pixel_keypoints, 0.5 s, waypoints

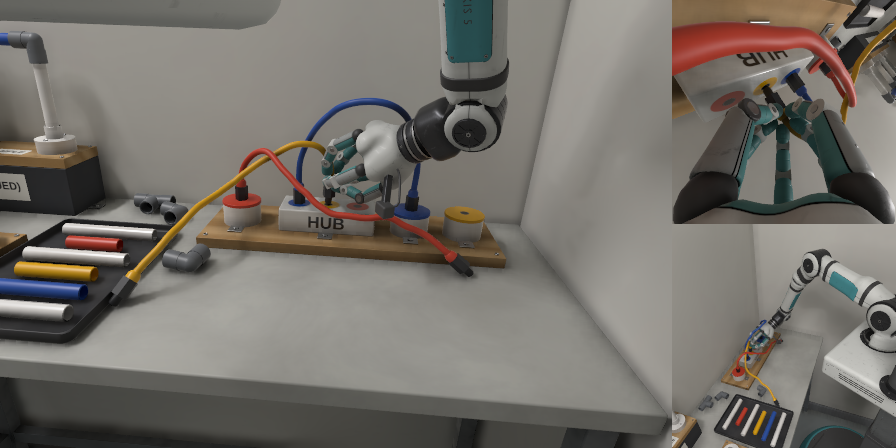R 0 -80 720, -69 22 69, -29 -96 1, 15, tips 0 -16 147, 15 -5 146, 10 11 146, -10 11 146, -15 -5 146. Base. Camera 321, 4 -92 -39

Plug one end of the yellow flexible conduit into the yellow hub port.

R552395503501451504493418505t500501499i500500500m476498490r525495486l500500500 B500500500
